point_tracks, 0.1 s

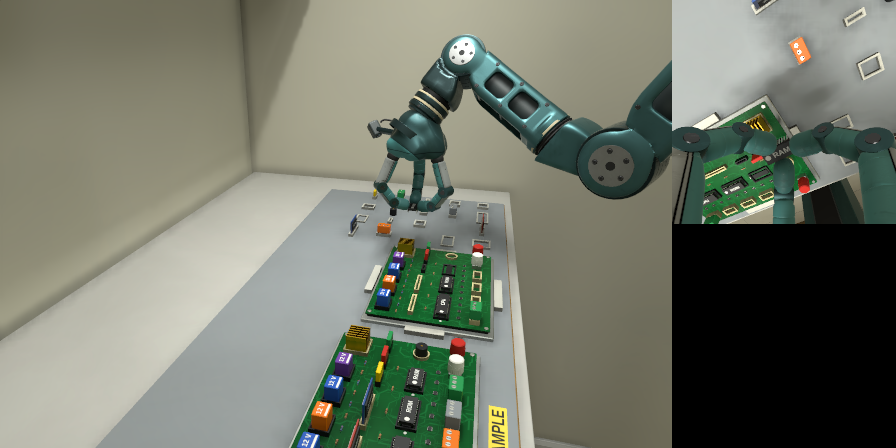R 129 -26 841, 0 92 39, 97 -10 23, 16, tips 0 -16 137, 13 7 136, -15 9 137. Base. Camera 388, 0 -92 -38
0: (416.7, 136.4, 0.795)
1: (402.5, 208.4, 0.837)
2: (422.4, 206.4, 0.845)
3: (0.000, -0.016, 0.137)
4: (0.013, 0.007, 0.136)
5: (-0.015, 0.009, 0.137)
base: (0.000, 0.000, 0.000)

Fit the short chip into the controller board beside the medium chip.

0: (438.7, 151.0, 0.752)
1: (427.2, 225.7, 0.796)
2: (439.4, 224.4, 0.801)
3: (0.000, -0.012, 0.134)
4: (0.011, 0.006, 0.135)
5: (-0.010, 0.006, 0.133)
